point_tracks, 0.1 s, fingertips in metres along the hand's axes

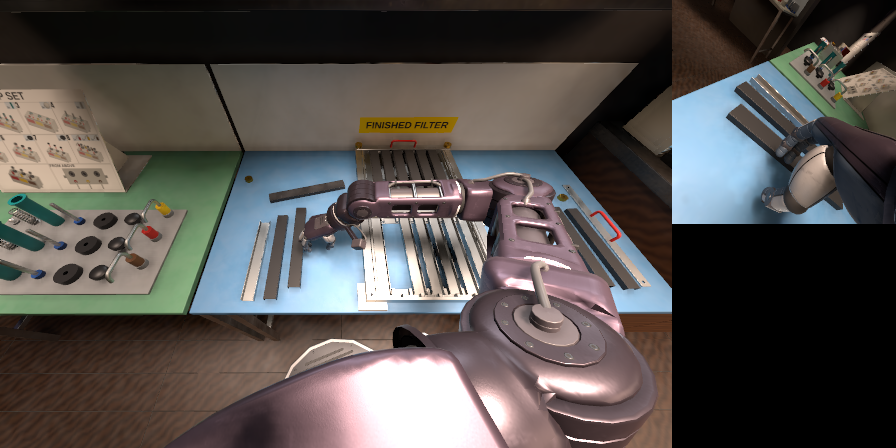R -45 60 587, -1 56 83, -100 -1 -1, 36, tips 13 14 104, 20 63 105, 5 64 106, -9 33 55, -18 33 49. Base. Head -20 56. Camera 575, 0 -56 -83
0: (314.8, 219.6, 0.488)
1: (328.5, 245.9, 0.587)
2: (307.0, 245.7, 0.587)
3 thumb: (0.013, 0.014, 0.104)
4 index: (0.020, 0.063, 0.105)
5 middle: (0.005, 0.064, 0.106)
6 ring: (-0.009, 0.033, 0.055)
7 little: (-0.018, 0.033, 0.049)
base: (0.000, 0.000, 0.000)
head: (-0.349, 0.976)

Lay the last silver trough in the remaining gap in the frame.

0: (288.2, 220.3, 0.486)
1: (306.1, 246.6, 0.586)
2: (284.5, 246.2, 0.585)
5 middle: (0.005, 0.064, 0.105)
6 ring: (-0.009, 0.034, 0.055)
7 little: (-0.018, 0.033, 0.050)
head: (-0.347, 0.975)
